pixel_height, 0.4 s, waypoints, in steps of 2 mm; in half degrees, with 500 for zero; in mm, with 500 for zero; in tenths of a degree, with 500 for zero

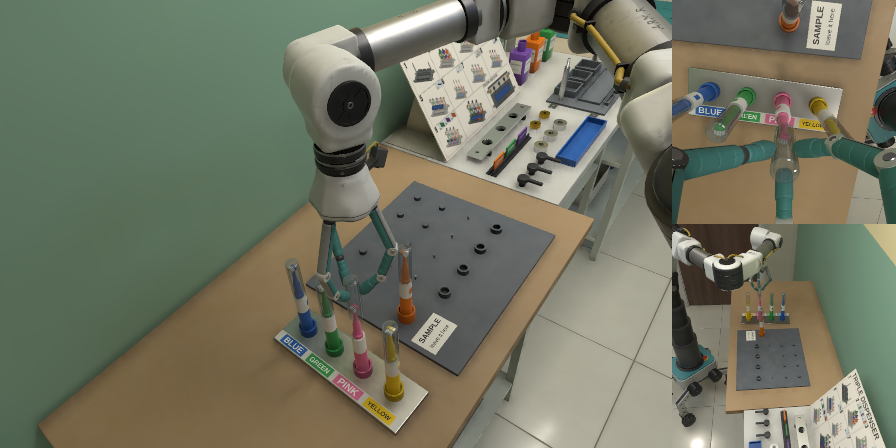R -39 530 447, -4 100 -7, 43 -5 -90, 16, tips 0 -14 199, 13 8 199, -13 7 198. Base. Camera 1610, -8 67 74, 99 11 0

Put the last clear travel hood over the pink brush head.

R353308515500500500485t500515495i480488492m521489491 B500500500
